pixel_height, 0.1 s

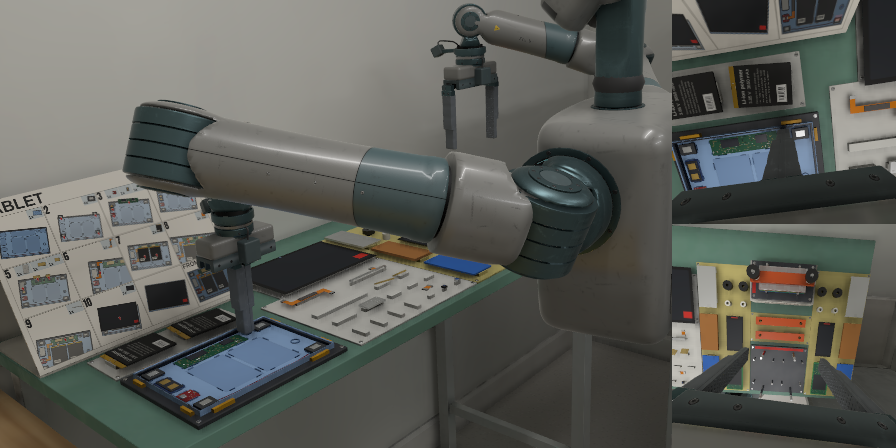R 282 346 1713, 0 100 0, 76 0 65, 128. L -195 530 1188, -1 100 0, 71 0 70, 0. Base. Camera 548, -2 29 96, 100 8 0

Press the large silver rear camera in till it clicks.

R470137201500500500500 L244321021500500499500
